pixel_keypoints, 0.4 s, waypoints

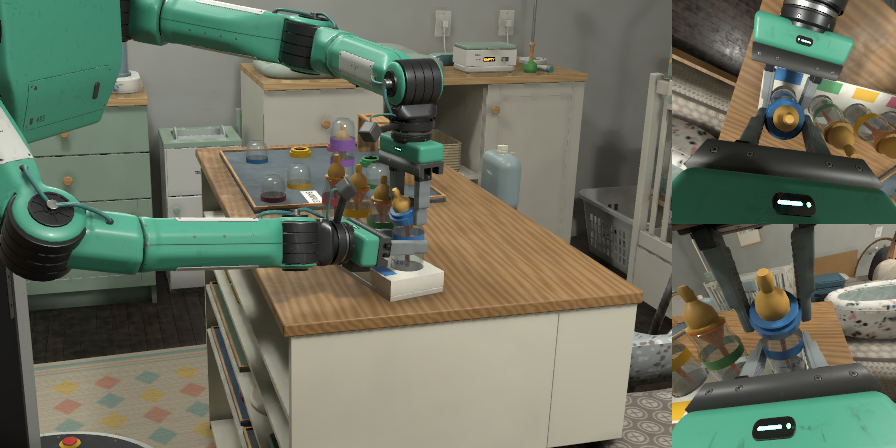R 120 28 1479, 87 0 49, 47 27 -84, 49. L 116 -19 1462, -1 95 30, -52 -27 81, 52. Base. Camera 1385, 1 -95 -30

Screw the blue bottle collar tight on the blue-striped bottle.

R509525499563517497582533502 L574372500562474498581490502 B500500499
